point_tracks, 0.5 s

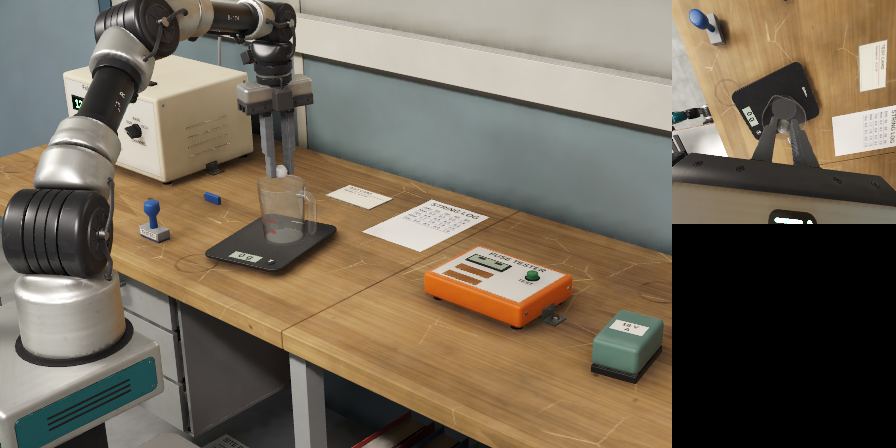R -103 -102 2057, 4 92 39, 90 -21 38, 24. Camera 1747, -4 -92 -39
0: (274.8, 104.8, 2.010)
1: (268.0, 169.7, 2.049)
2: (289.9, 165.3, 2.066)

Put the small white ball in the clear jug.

0: (278.1, 154.3, 2.047)
1: (272.9, 216.9, 2.087)
2: (291.5, 212.7, 2.102)
